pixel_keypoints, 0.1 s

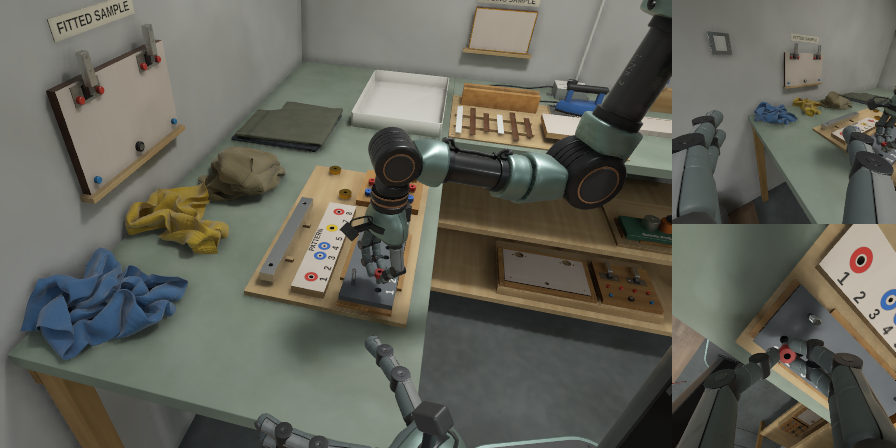R 81 86 821, -2 80 60, -51 -53 68, 8, tips 0 -12 145, 12 13 146, -12 13 146. L -7 164 457, -72 -38 59, 70 -37 61, 126, tips 0 75 145, 12 -74 147, -12 -74 147. Base. Camera 635, 3 -80 -60

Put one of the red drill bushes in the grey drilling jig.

R550495503546580505540570499t500516493i500488495m500488495 L591860501538683501436811500
